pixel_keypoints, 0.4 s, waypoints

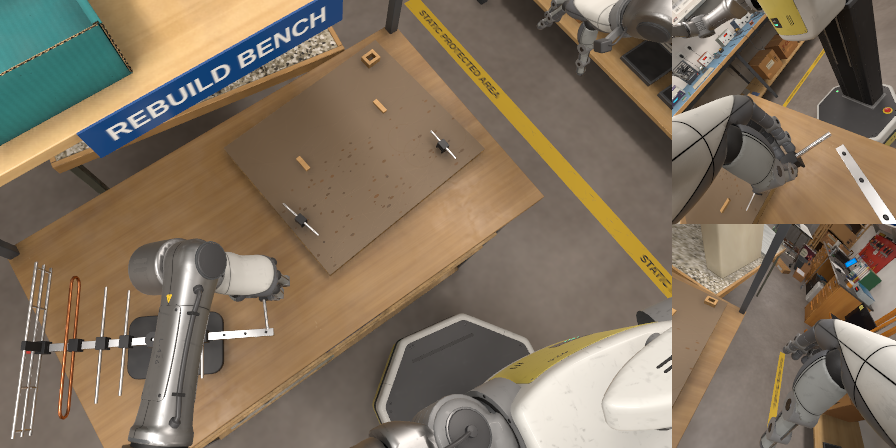R 442 -347 974, 0 30 95, -39 -88 28, 104, tips 9 -10 133, 25 112 135, 7 113 135, -11 113 131. L -133 123 899, 0 29 96, -99 12 -3, 12, tips 16 -37 134, 25 -66 136, 7 -65 136, -11 -46 60. Base. Camera 1098, 0 -30 -95

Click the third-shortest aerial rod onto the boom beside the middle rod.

R753167500740271500707198500 L372641471382654475394652474t501477491i498512495m499512495r500500500
